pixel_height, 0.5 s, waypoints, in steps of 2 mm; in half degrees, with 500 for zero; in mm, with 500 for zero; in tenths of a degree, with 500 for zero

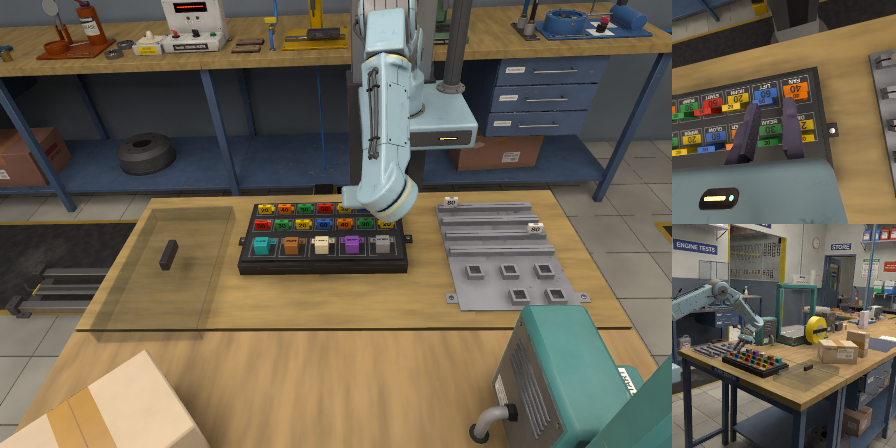R 69 537 687, 2 66 75, 100 -1 -2, 26. Base. Camera 1485, -3 66 75, 100 5 0

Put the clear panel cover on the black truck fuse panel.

R285212479432499501500 B500500500
